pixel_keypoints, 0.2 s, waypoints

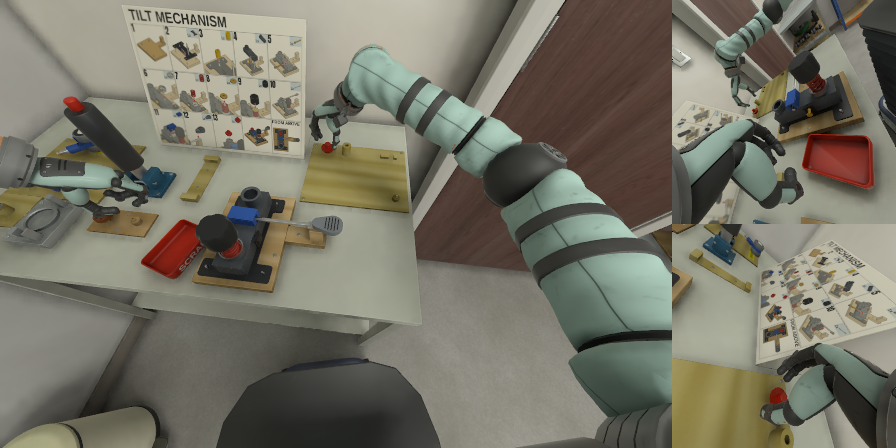R -25 -211 563, -3 54 84, -74 -58 35, 41, tips 12 13 105, 20 66 105, 5 66 105. L -361 -26 392, -4 53 85, -88 39 -28, 10, tips 14 -23 90, 15 -56 91, 5 -36 62. Base. Head -6 42. Camera 440, 3 -53 -85

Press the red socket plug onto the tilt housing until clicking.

R490299570496375562484361558t500500499m500501500 L225396501282482499306471502t500501500i500500500m500500500 B500500500 E500500
